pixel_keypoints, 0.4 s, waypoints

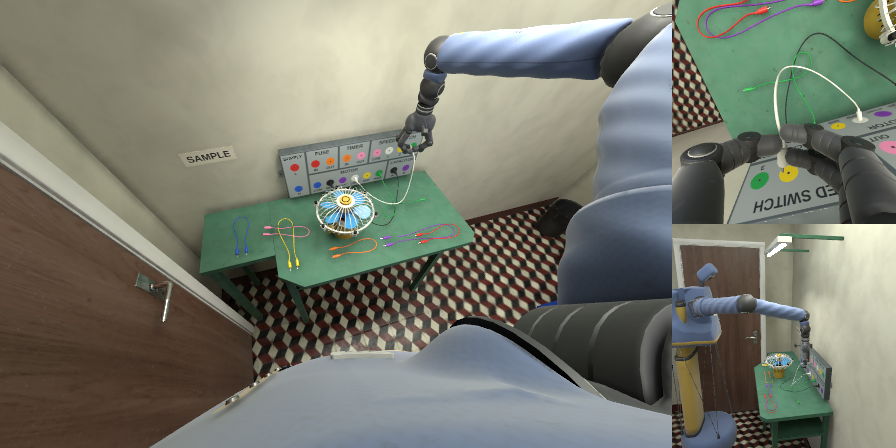R 323 -315 969, 1 56 83, -100 -7 5, 0, tips 0 -14 158, 15 4 159, -15 12 159. Base. Head -12 53. Camera 851, 0 -60 -80

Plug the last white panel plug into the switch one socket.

R565365570560399566557400563t500511493i500492494m500490495 B500500500
